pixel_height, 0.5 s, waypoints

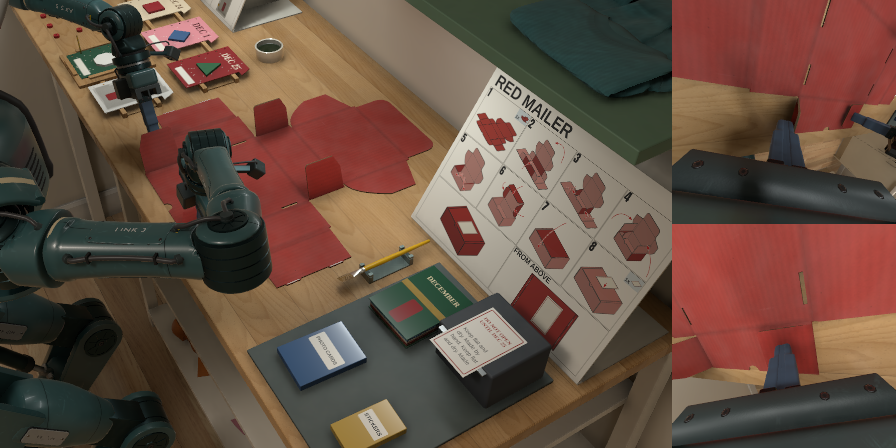R -228 945 1027, -16 94 30, 48 34 -81, 0. L -344 913 1227, 22 89 -40, 45 -46 -76, 0. Base. Camera 965, 0 68 73, 100 0 0

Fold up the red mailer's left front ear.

R203218013500500500500 L164147053500500499501 B500500500
